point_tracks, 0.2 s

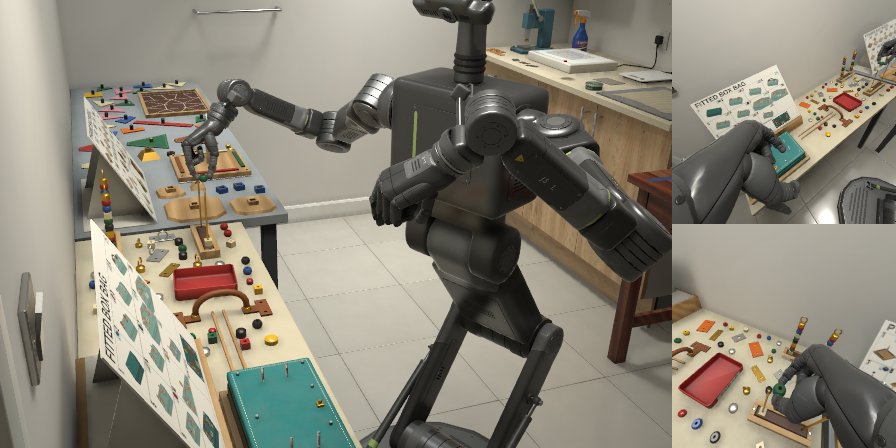R -325 -119 1792, 12 99 3, -95 12 -29, 7, tips 15 31 124, 16 60 125, 7 45 63, -10 42 56, -22 42 51. L 100 -10 1135, -1 68 73, 100 -4 5, 29, tips 15 -16 124, 15 -78 125, 6 -44 74, -10 -41 66, -22 -39 59. Base. Camera 826, 1 -91 -41
0: (195.3, 124.6, 1.788)
1: (206.9, 173.3, 1.796)
2: (195.8, 174.4, 1.788)
3: (0.015, 0.031, 0.124)
4: (0.016, 0.060, 0.125)
5: (0.007, 0.045, 0.063)
6: (-0.010, 0.042, 0.056)
7: (-0.022, 0.042, 0.051)
10: (406.2, 158.4, 1.047)
11: (415.7, 216.0, 1.136)
12: (383.9, 217.2, 1.133)
13: (0.015, -0.016, 0.124)
14: (0.015, -0.078, 0.125)
15: (0.006, -0.044, 0.074)
16: (-0.010, -0.041, 0.066)
17: (-0.022, -0.039, 0.059)
base: (0.000, 0.000, 0.000)

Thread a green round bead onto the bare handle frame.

0: (195.3, 125.3, 1.786)
1: (205.5, 174.1, 1.793)
2: (197.2, 174.9, 1.787)
3: (0.016, 0.045, 0.119)
4: (0.018, 0.047, 0.121)
5: (0.007, 0.044, 0.063)
6: (-0.010, 0.042, 0.057)
7: (-0.021, 0.041, 0.051)
10: (406.3, 158.4, 1.047)
11: (415.9, 216.0, 1.136)
12: (383.9, 217.2, 1.134)
14: (0.015, -0.077, 0.125)
15: (0.006, -0.043, 0.074)
16: (-0.010, -0.041, 0.065)
17: (-0.021, -0.039, 0.059)
